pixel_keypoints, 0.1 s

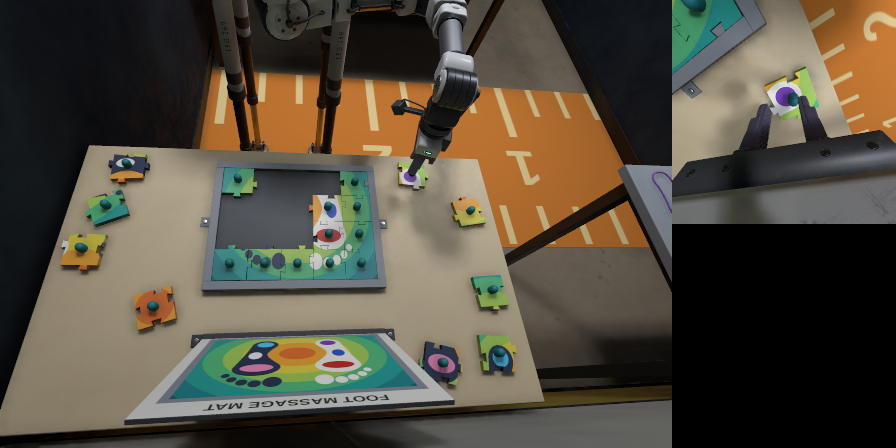R 190 -149 812, -12 44 89, 25 -86 45, 36. Base. Camera 711, 12 -43 -89

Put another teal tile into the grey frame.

R600357517579421516582394515
